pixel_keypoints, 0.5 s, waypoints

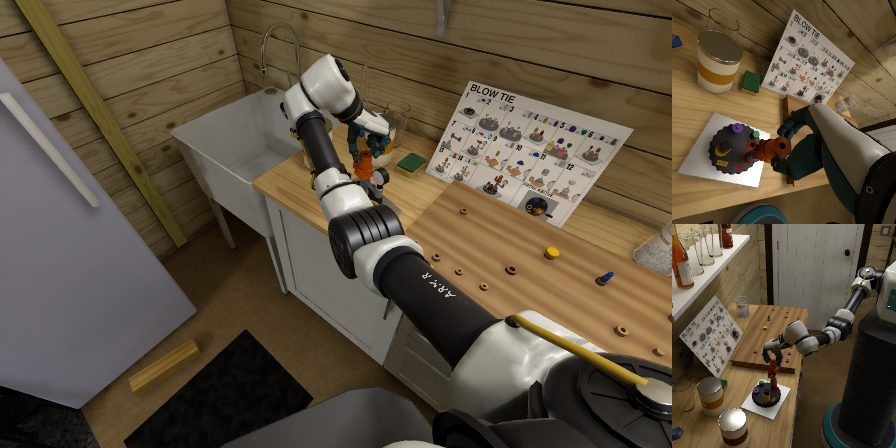R 73 -173 726, 0 66 75, 91 -30 27, 34, tips 14 22 124, 24 71 125, 7 71 125, -10 42 57, -22 42 52. Base. Head -21 48. Camera 1548, 0 -67 -75

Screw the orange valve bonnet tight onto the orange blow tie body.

R534324500529406481529383517t501498500i500503500m500503500r500499508l500499506 B500500500
